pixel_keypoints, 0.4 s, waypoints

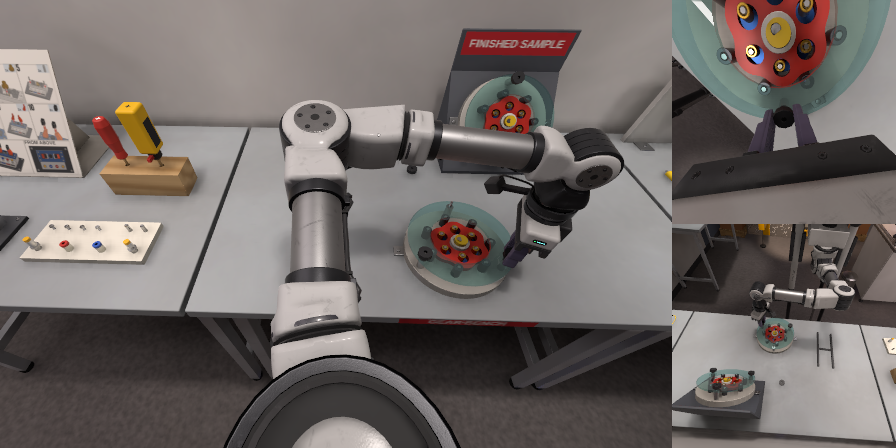R 334 57 581, 0 64 77, 40 -70 59, 26. Base. Head 3 50. Camera 553, 0 -64 -77

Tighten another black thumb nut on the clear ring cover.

R705481498671550512675540484 B500500500 E499500
